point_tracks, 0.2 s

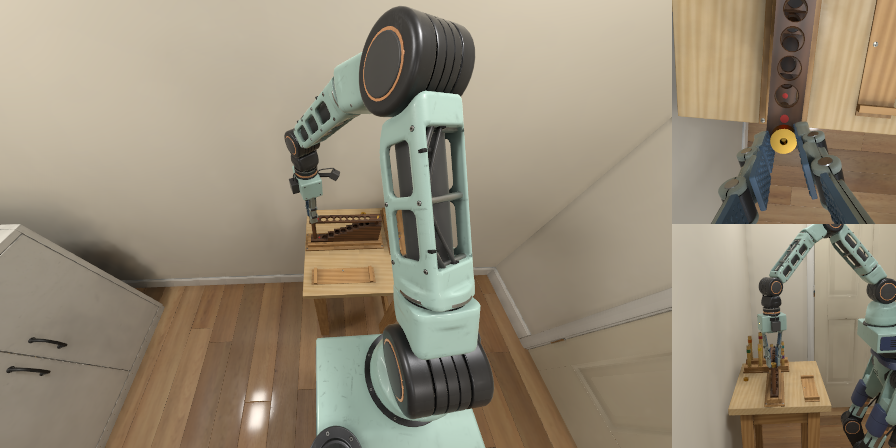R -83 -33 772, 0 61 79, 38 73 -57, 23. Base. Camera 760, 0 -62 -78
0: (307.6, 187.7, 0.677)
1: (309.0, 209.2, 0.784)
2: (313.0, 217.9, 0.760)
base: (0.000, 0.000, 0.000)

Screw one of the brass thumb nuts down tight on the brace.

0: (307.5, 187.9, 0.677)
1: (311.9, 209.7, 0.782)
2: (310.1, 217.4, 0.761)
